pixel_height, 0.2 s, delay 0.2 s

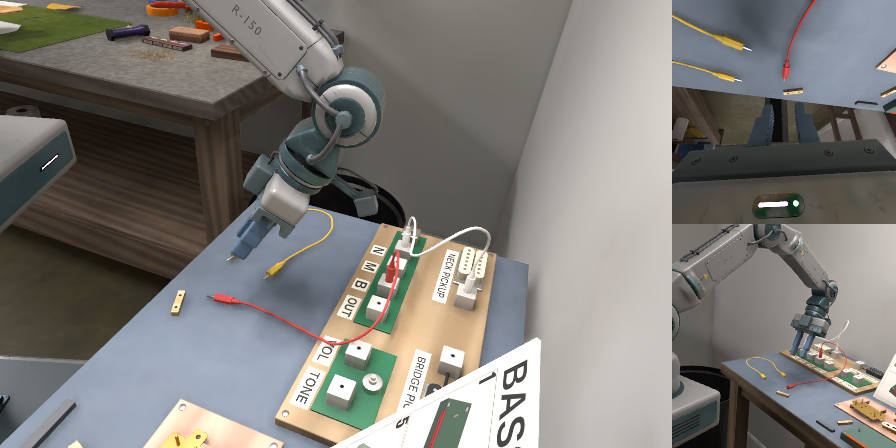R -93 365 474, -54 84 3, -4 1 -100, 26. Camera 474, 4 57 82, 100 -7 0

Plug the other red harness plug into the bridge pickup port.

R227272057503521535500
